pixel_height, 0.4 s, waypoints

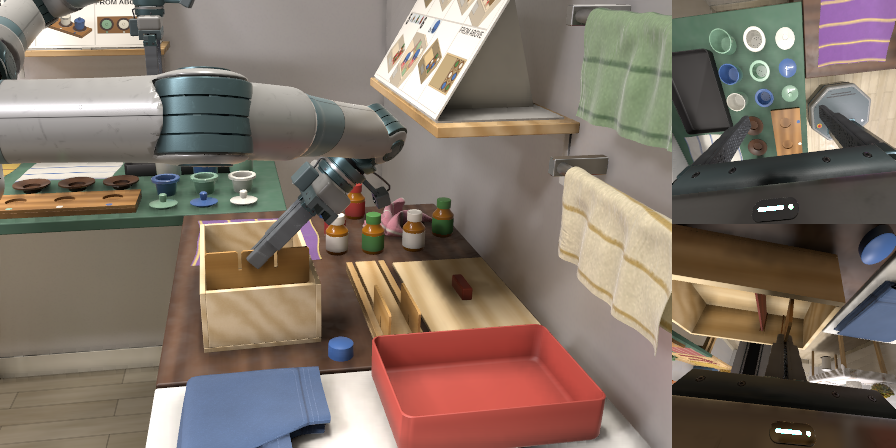R -119 409 947, -70 71 -13, 19 0 -98, 3. L -409 260 1554, 0 100 0, 19 0 -98, 128. Base. Camera 532, 0 35 94, 100 0 0

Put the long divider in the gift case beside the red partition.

R257263110500500500497 L156090272500500500500 B500500500
